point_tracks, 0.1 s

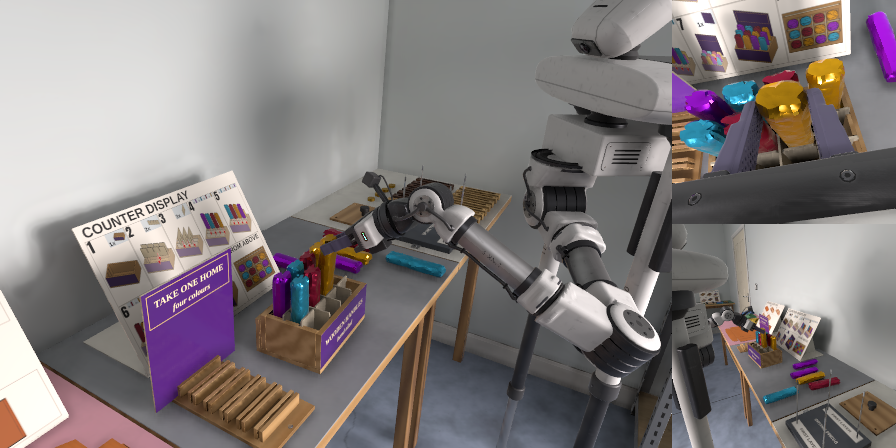R -6 40 961, -76 34 55, 45 -33 83, 38. Base. Camera 633, 3 -91 -40
0: (381.4, 222.5, 0.896)
1: (325.2, 248.7, 0.937)
2: (338.6, 238.0, 0.986)
base: (0.000, 0.000, 0.000)

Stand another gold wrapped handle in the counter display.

0: (379.9, 227.7, 0.903)
1: (325.0, 253.7, 0.946)
2: (337.5, 243.5, 0.992)
